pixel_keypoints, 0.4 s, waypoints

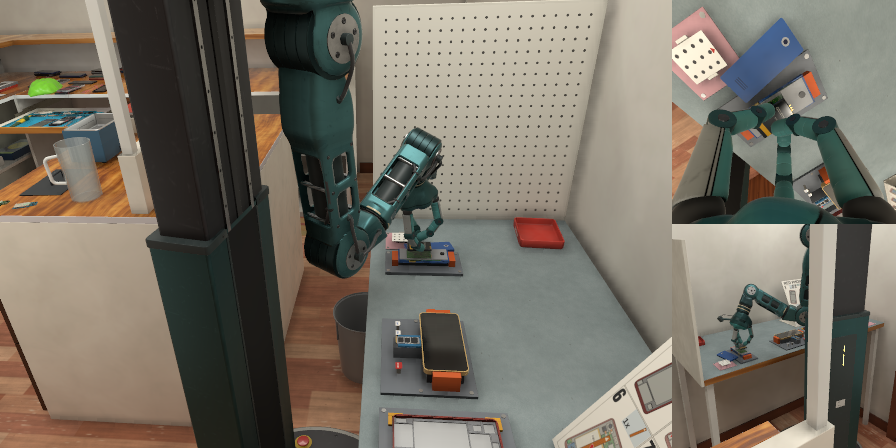R 197 34 1125, 28 86 43, 40 30 -87, 18, tips 0 -22 152, -6 -4 137, -20 11 153. Base. Camera 629, -4 -88 -47

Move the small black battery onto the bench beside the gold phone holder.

R586458475594529469600533482t500517491i507504505m524486485 B500500500
